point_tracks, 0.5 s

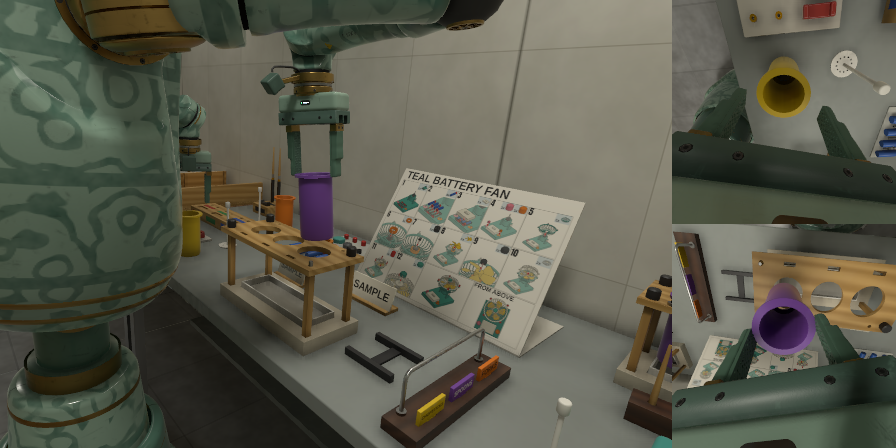R -35 -93 705, 2 98 21, -87 -9 49, 68. L -378 -65 1067, -7 96 26, 91 -4 42, 82. Base. Camera 395, 7 -96 -26
0: (312.2, 94.0, 0.680)
1: (337.1, 168.6, 0.684)
2: (293.1, 167.4, 0.727)
10: (186.1, 150.3, 1.035)
11: (207.8, 197.2, 1.088)
12: (165.5, 198.0, 1.045)
base: (0.000, 0.000, 0.000)

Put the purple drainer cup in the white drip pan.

0: (310.9, 104.3, 0.686)
1: (333.2, 178.4, 0.689)
2: (293.4, 176.3, 0.733)
10: (186.1, 150.2, 1.034)
11: (207.8, 197.2, 1.087)
12: (165.5, 197.9, 1.045)
